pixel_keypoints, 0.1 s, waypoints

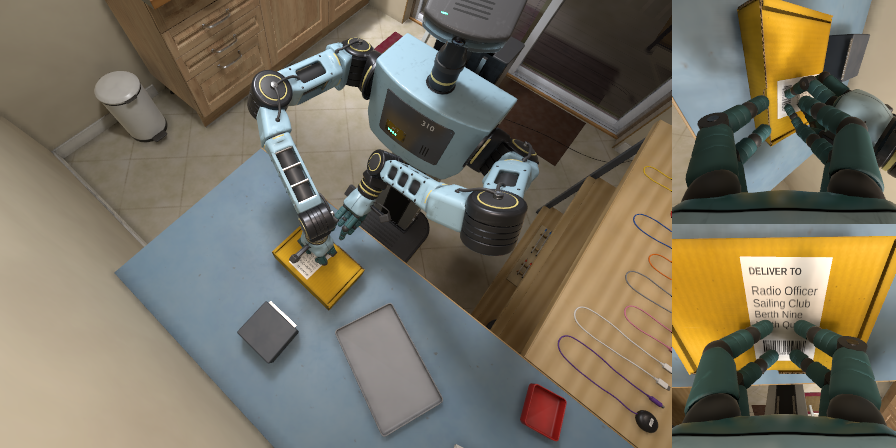R -54 79 916, -4 39 92, -73 -64 24, 20, tips 19 -19 130, 19 18 129, -19 14 129, -19 -14 129. L 17 14 882, -47 71 52, -51 27 -82, 30, tips 19 23 131, 19 -23 131, -19 -23 131, -19 23 131. Base. Camera 963, 3 -38 -93

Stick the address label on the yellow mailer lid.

R479518505485545507477534504t500500501i500499500m500503501r500498501 L527459499500512497510502504i500500500m500500500r500500500 B500501500
